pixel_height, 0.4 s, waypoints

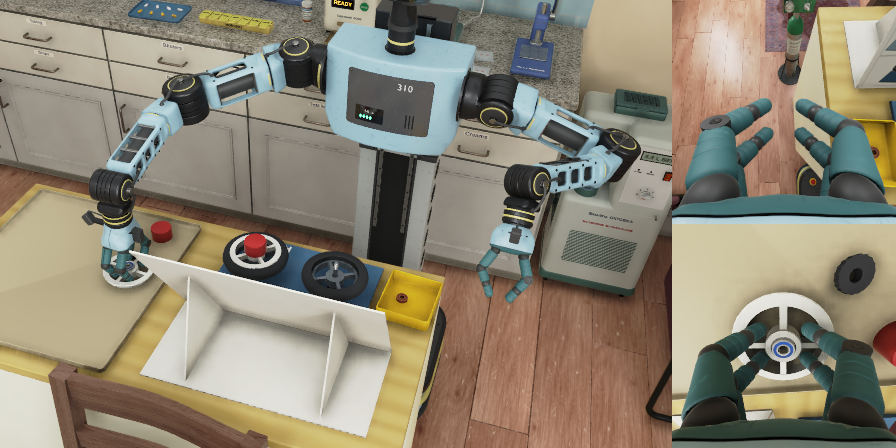R -413 1090 1127, 0 100 0, 36 -1 93, 35, tips 18 -26 131, 19 26 131, -19 26 131, -19 -25 131. L 357 971 961, -21 76 -61, -95 0 32, 24, tips 19 20 130, 19 -21 131, -19 -20 131, -19 20 131. Base. Camera 1112, 3 64 76, 100 -4 0

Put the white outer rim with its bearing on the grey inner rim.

R128266021500500500490t500505500i500495500m500495500r500506500 L499291142500500500501i500499500m500500500r500501500 B500500500
